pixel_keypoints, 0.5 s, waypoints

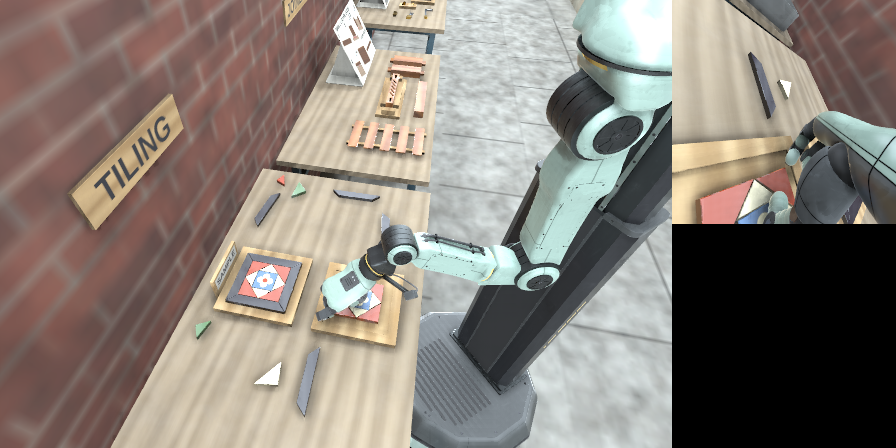R 10 217 982, -11 50 86, -89 34 -31, 25, tips 22 25 129, 23 85 131, 8 54 77, -13 51 68. Base. Camera 894, 0 -68 -74

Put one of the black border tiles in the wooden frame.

R509597494509617493496626496t500502500i499500500m500500507r500499508 B500500500
